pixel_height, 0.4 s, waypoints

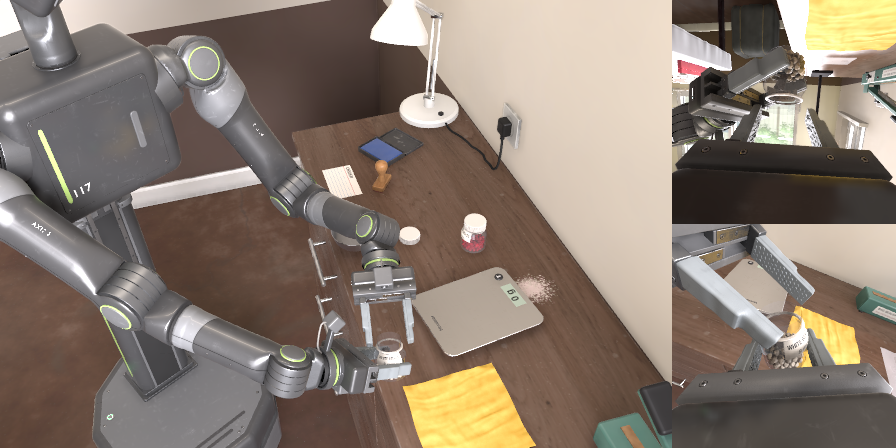R 34 946 686, 82 43 38, 53 -31 -79, 54. L 30 892 697, 5 31 -95, 100 -3 4, 59. Camera 1038, -5 67 74, 100 7 0

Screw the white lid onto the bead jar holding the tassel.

R392357097500500499491 L387331147500500500501
